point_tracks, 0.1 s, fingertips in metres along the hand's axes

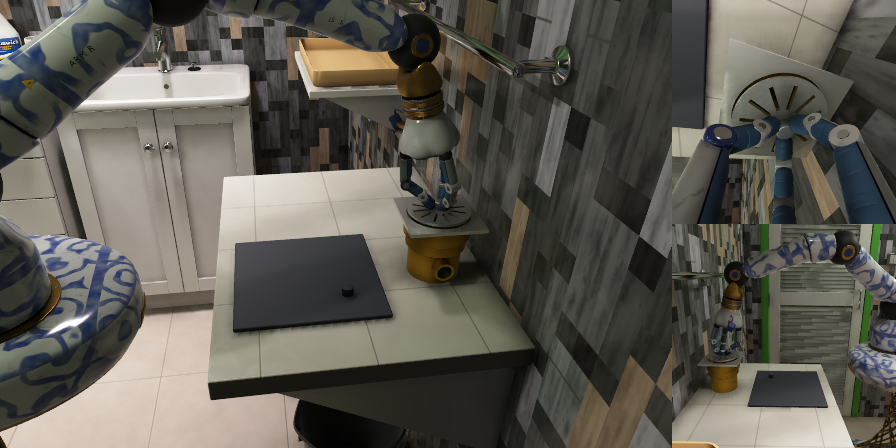R 166 -39 852, 23 84 48, 97 -17 -17, 11, tips 0 -13 146, 12 7 146, -12 7 146. Base. Camera 528, 1 -86 -50
0: (426.6, 129.5, 0.794)
1: (428.2, 200.5, 0.855)
2: (447.5, 197.0, 0.850)
3 thumb: (0.000, -0.013, 0.146)
4 index: (0.012, 0.007, 0.146)
5 middle: (-0.012, 0.007, 0.146)
base: (0.000, 0.000, 0.000)

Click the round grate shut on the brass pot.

0: (426.4, 133.1, 0.798)
1: (428.4, 203.5, 0.858)
2: (446.9, 200.2, 0.853)
3 thumb: (0.000, 0.007, 0.134)
4 index: (-0.014, -0.008, 0.127)
5 middle: (0.014, -0.008, 0.127)
